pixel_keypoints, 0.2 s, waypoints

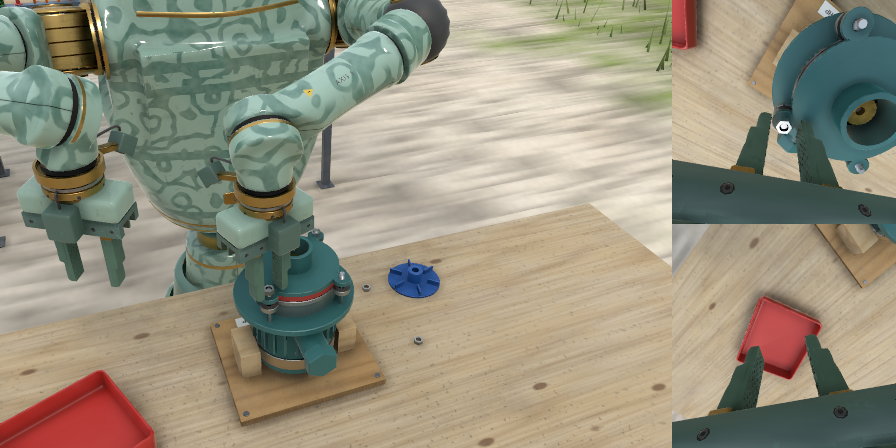R -286 56 723, -4 81 59, 99 13 -10, 42. L -86 76 774, -4 82 57, 74 -36 57, 26. Base. Camera 720, 4 -81 -58

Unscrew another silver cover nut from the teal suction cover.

R239443500235565500285575500 L429471500450584490415592511 B500500500
